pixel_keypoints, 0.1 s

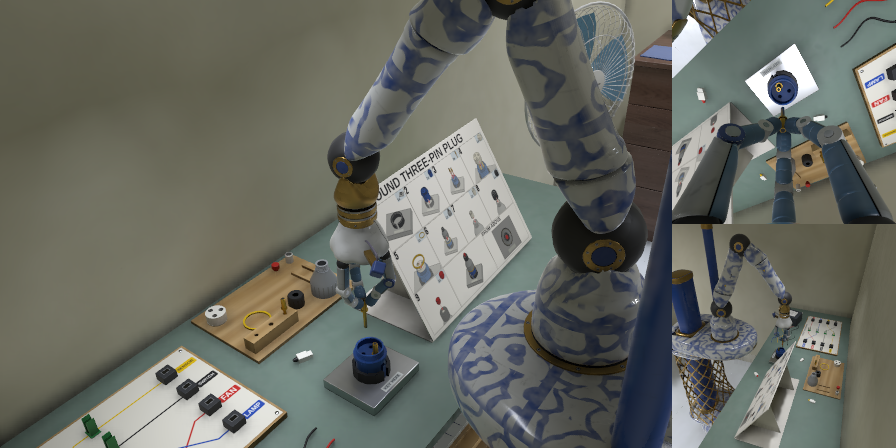R 43 119 1019, 7 85 52, -97 -7 24, 5, tips 0 -12 146, 8 5 147, -8 5 146. Base. Camera 795, -8 -86 -51

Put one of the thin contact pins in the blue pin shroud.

R526532509537625508525623506t500506497i492496495m508496495 B500500500
